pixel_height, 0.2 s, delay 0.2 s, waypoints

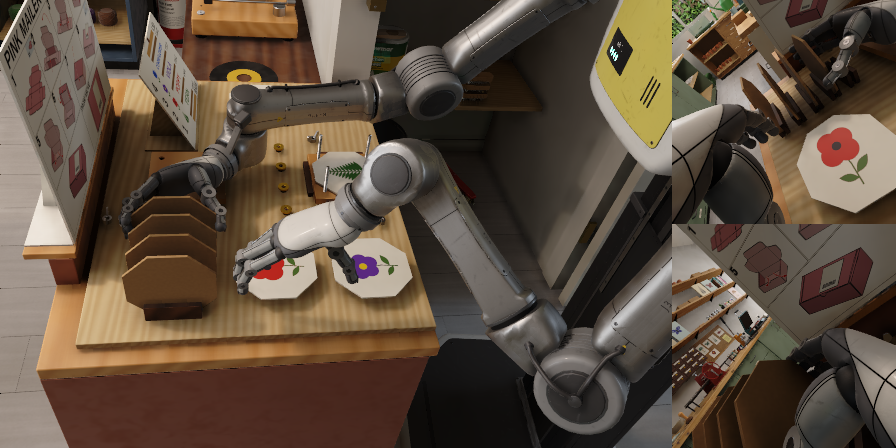R -173 645 649, 12 10 -99, -99 0 -12, 104, tips 8 -17 129, 25 120 131, 7 118 132, -11 119 129. L 18 643 560, 0 100 0, 99 0 13, 104, tips 7 26 126, 25 -127 126, 7 -128 125, -11 -129 122. Base. Camera 735, 8 69 72, 99 -11 0

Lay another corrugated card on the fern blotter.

R176200129501499500500t500506501i500494502m500497502r500498501 L297275092500501500500t500500501i500500500m500499500r500500500
